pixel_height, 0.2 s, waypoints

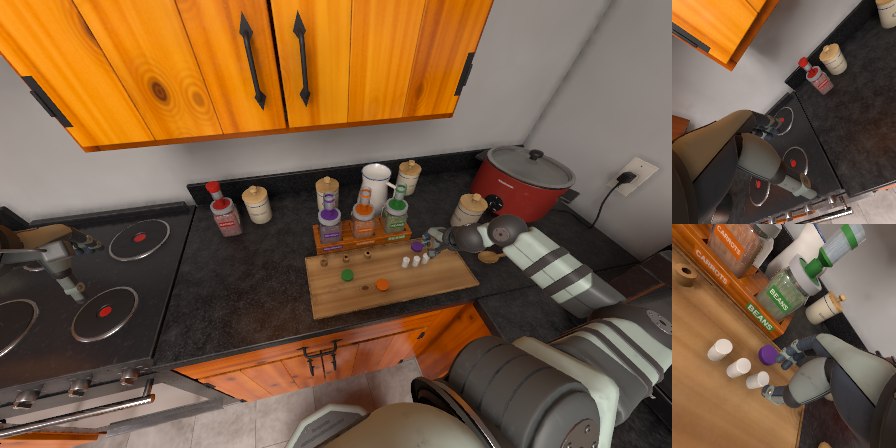R 296 597 446, 0 100 0, -10 0 99, 33, tips 12 16 105, 20 62 105, 5 62 105, -8 34 56. L -389 317 198, 0 100 0, 43 0 -90, 81, tips 13 10 103, 18 -89 104, 3 -89 105, -11 -90 102. Base. Camera 668, 0 73 68, 100 0 0

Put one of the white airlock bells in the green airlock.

R428248072500500500499t500500500i500499500m500500500r500500501 L087269351500500500500 B500500500
